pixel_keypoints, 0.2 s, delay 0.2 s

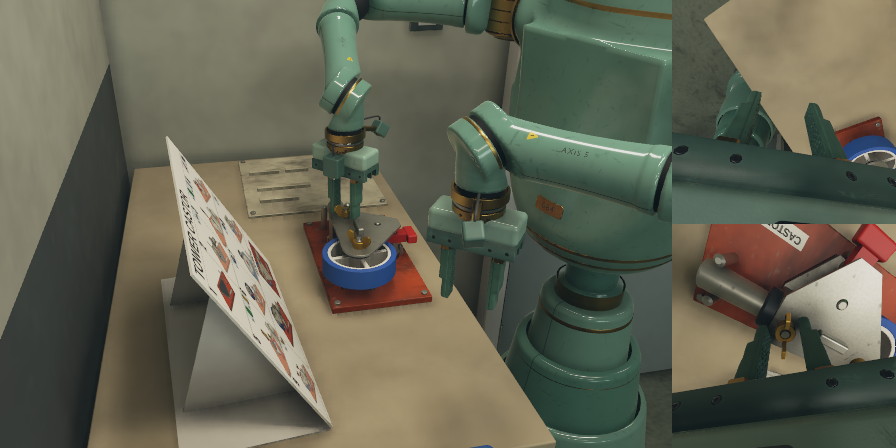R 16 -28 1175, 1 88 48, 81 27 -51, 32. L 173 89 847, 1 88 48, -88 -22 42, 49. Base. Camera 625, 0 -88 -47

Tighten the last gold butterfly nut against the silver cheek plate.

R509383499504473492513478506 L640478500
